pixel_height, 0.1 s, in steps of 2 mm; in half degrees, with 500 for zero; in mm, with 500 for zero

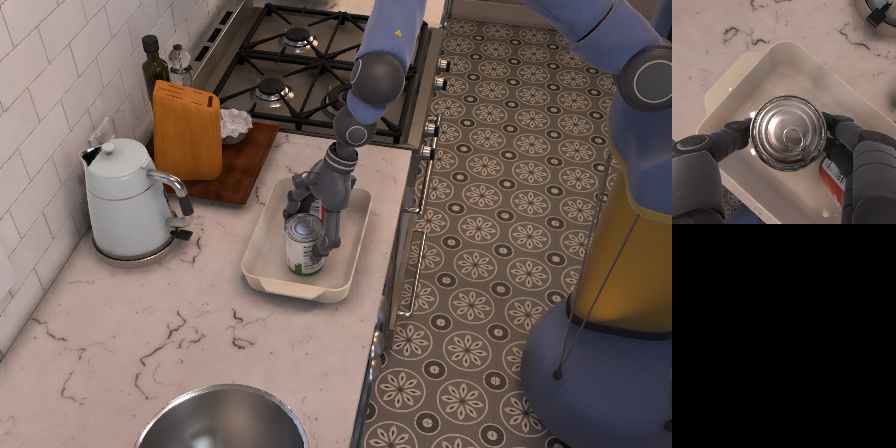R -44 992 964, -33 93 -16, -43 0 90, 72, tips 0 -45 177, 15 49 178, -15 50 178. Camera 1975, 1 70 71, 100 -1 0

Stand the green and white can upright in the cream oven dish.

R306238491500500500511t500493500i500504500m500503500
